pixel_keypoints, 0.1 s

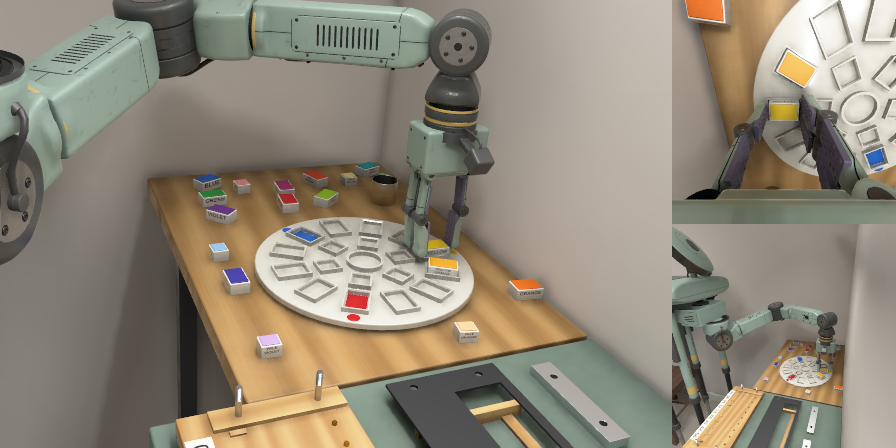R 127 14 923, -7 91 41, -92 10 -37, 40. Camera 438, 8 -90 -43

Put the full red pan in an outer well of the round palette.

R609377498
